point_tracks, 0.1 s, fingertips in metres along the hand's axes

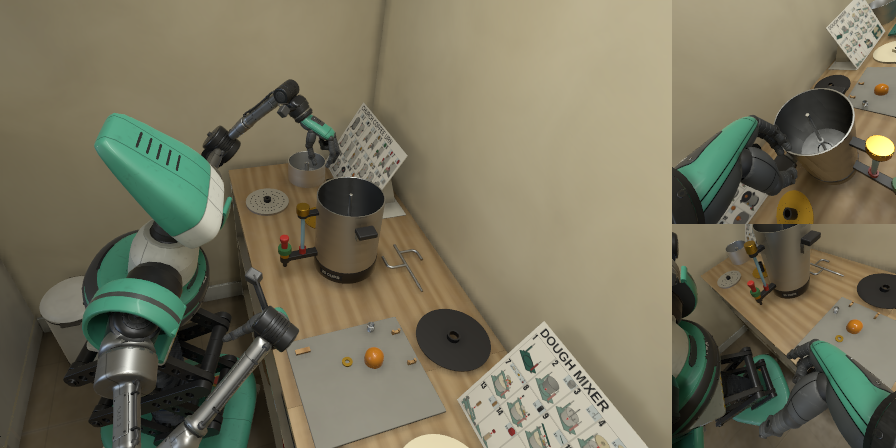R -186 227 964, -71 38 59, 59 -12 80, 72, tips 15 -12 123, 15 106 124, 6 44 74, -10 40 66, -21 39 60. L -43 -185 1328, -2 87 50, -98 -11 15, 25, tips 15 -27 124, 23 -66 126, 6 -67 125, -10 -40 66, -21 -39 60. Base. Camera 1034, 6 -77 -64
0: (284.7, 313.5, 0.893)
1: (232.2, 335.0, 0.927)
2: (263.9, 321.7, 1.000)
3 thumb: (0.015, -0.012, 0.123)
4 index: (0.015, 0.106, 0.124)
5 middle: (0.006, 0.044, 0.074)
6 ring: (-0.010, 0.040, 0.066)
7 little: (-0.021, 0.039, 0.060)
10: (320.8, 121.1, 1.268)
11: (313.3, 160.1, 1.332)
12: (328.0, 161.4, 1.325)
13 thumb: (0.015, -0.027, 0.124)
14 index: (0.023, -0.066, 0.126)
15 middle: (0.006, -0.067, 0.125)
16 ring: (-0.010, -0.040, 0.066)
17 little: (-0.021, -0.039, 0.060)
base: (0.000, 0.000, 0.000)

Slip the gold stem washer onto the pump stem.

0: (284.8, 313.1, 0.894)
1: (232.3, 334.7, 0.928)
2: (263.9, 321.5, 1.001)
3 thumb: (0.016, -0.012, 0.123)
4 index: (0.016, 0.105, 0.124)
5 middle: (0.006, 0.043, 0.075)
10: (320.7, 121.1, 1.269)
11: (313.3, 160.1, 1.332)
12: (328.0, 161.3, 1.326)
14 index: (0.023, -0.067, 0.125)
17 little: (-0.021, -0.039, 0.059)
base: (0.001, 0.014, 0.107)
